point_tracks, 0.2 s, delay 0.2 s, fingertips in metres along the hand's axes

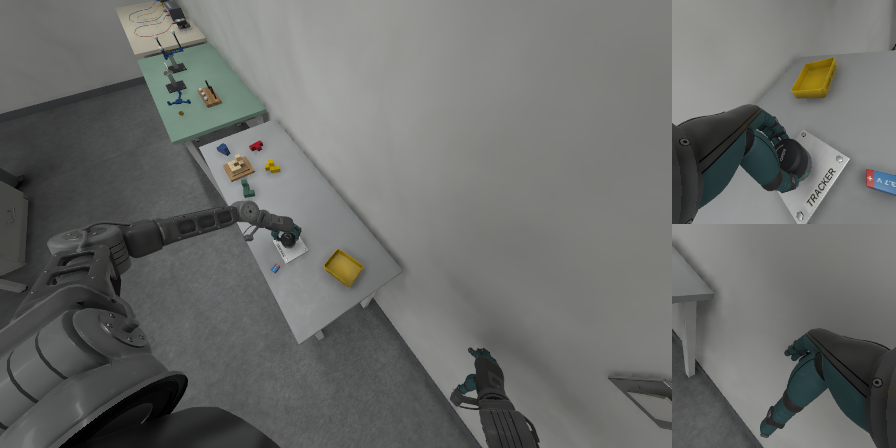R 366 413 630, -1 52 86, 60 -68 42, 96, tips 15 -12 123, 21 106 124, 4 106 125, -13 107 122. L -195 57 902, -1 52 85, -98 16 -10, 51, tips 13 -13 124, 24 -79 126, 6 -79 126, -10 -41 58. Base. Head 37 59. Camera 875, 0 -52 -86
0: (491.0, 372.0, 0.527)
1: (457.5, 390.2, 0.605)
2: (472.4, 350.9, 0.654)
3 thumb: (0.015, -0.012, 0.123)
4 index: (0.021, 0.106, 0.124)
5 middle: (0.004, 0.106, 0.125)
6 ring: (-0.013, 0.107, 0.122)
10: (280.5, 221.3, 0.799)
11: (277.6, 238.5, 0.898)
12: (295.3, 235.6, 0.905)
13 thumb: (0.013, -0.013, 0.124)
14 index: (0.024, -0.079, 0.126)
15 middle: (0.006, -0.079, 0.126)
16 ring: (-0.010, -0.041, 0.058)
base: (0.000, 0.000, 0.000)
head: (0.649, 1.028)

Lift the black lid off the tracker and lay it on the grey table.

0: (490.9, 371.9, 0.527)
1: (457.4, 390.2, 0.606)
2: (472.4, 350.8, 0.654)
10: (280.1, 221.5, 0.797)
11: (279.9, 240.6, 0.892)
12: (292.5, 234.0, 0.907)
13 thumb: (0.018, -0.033, 0.121)
14 index: (0.023, -0.069, 0.124)
15 middle: (0.006, -0.068, 0.123)
16 ring: (-0.010, -0.042, 0.056)
